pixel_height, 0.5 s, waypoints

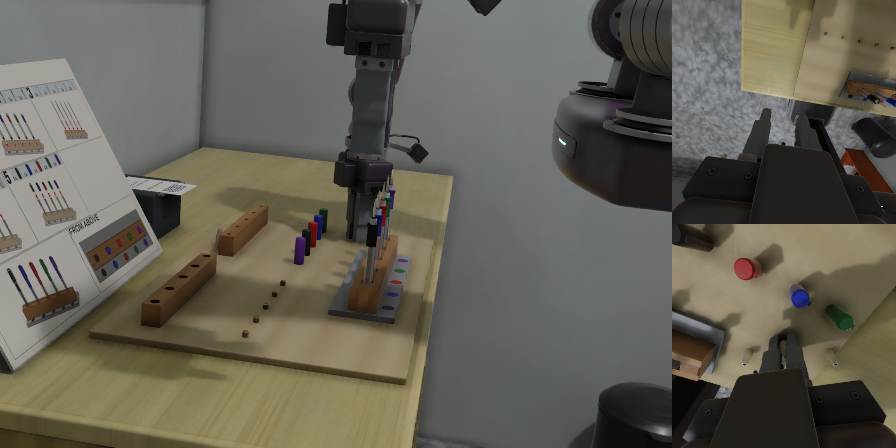R 66 347 1284, 0 100 0, -47 0 88, 10. L 42 113 756, 0 100 0, 17 0 99, 34. Base. Camera 369, 2 25 97, 100 -9 0

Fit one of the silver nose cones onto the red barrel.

R361202072500486500490 L370136257 B500500500
